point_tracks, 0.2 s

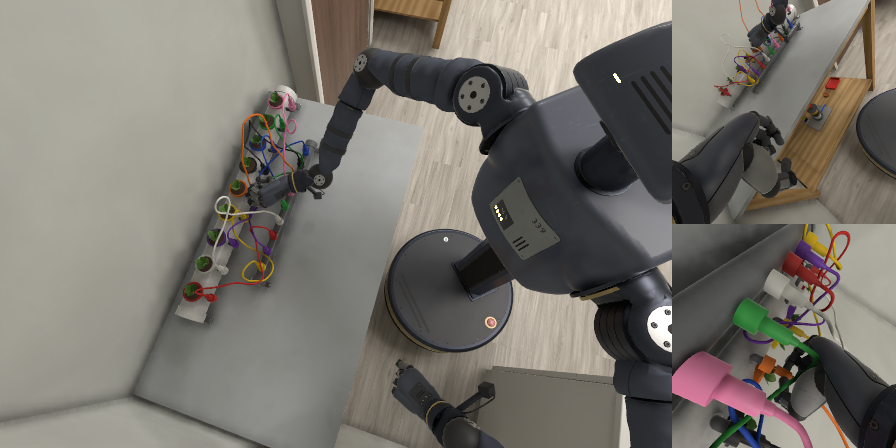R -258 -110 1094, -86 -36 35, -47 84 -27, 0, tips 17 37 105, 18 58 108, 6 45 62, -10 43 56, -22 42 51. L 181 374 886, 5 33 94, 67 69 -27, 11, tips 17 -28 107, 18 -65 108, 6 -43 74, -10 -40 66, -21 -39 60. Base. Camera 1106, -5 -33 -94
0: (280.6, 199.6, 1.051)
1: (249.5, 183.1, 1.096)
2: (245.9, 188.6, 1.091)
3: (0.017, 0.037, 0.105)
4: (0.018, 0.058, 0.108)
5: (0.006, 0.045, 0.062)
6: (-0.010, 0.043, 0.056)
7: (-0.022, 0.042, 0.051)
10: (418.9, 383.4, 0.772)
11: (415.4, 384.4, 0.881)
12: (405.9, 374.0, 0.890)
13: (0.017, -0.028, 0.107)
14: (0.018, -0.065, 0.108)
15: (0.006, -0.043, 0.074)
16: (-0.010, -0.040, 0.066)
17: (-0.021, -0.039, 0.060)
base: (0.000, 0.000, 0.000)

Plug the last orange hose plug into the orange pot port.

0: (281.4, 199.5, 1.053)
1: (250.4, 183.1, 1.098)
2: (246.8, 188.6, 1.093)
3: (0.019, 0.048, 0.099)
4: (0.021, 0.045, 0.100)
5: (0.006, 0.045, 0.065)
6: (-0.010, 0.042, 0.058)
7: (-0.021, 0.041, 0.052)
10: (418.5, 383.1, 0.773)
11: (415.0, 384.2, 0.882)
12: (405.5, 373.8, 0.890)
15: (0.006, -0.044, 0.073)
17: (-0.021, -0.039, 0.059)
